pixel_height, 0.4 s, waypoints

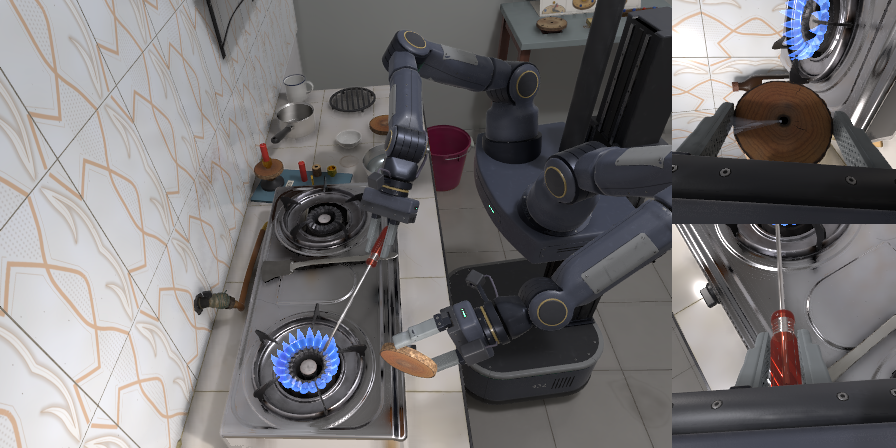R 7 736 688, -33 78 -54, -85 0 52, 25. L 49 705 415, -93 35 -13, 35 94 2, 92. Base. Camera 932, -8 69 72, 99 11 0

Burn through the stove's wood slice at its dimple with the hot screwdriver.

R377248197500500500475 L411354227500500500490 B500500500
